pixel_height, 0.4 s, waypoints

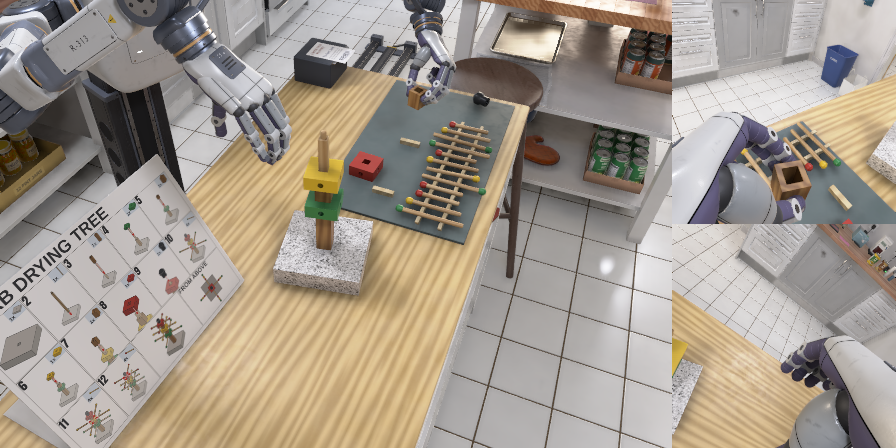R -117 501 678, -1 100 1, 91 1 -42, 80, tips 15 -1 124, 21 95 125, 4 94 125, -12 95 122, -28 94 107. L 181 700 1103, -45 72 -52, -75 0 66, 24, tips 15 -28 124, 23 -67 126, 7 -67 125, -10 -42 56, -22 -42 51. Base. Camera 882, 0 70 71, 100 -1 0

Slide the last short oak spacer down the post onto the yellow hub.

R249136381500500500501t501500499i500500500r500499500l500501500 L393099250500476500485t501487496i499506498m499506498r500500500l500500500 B500500500
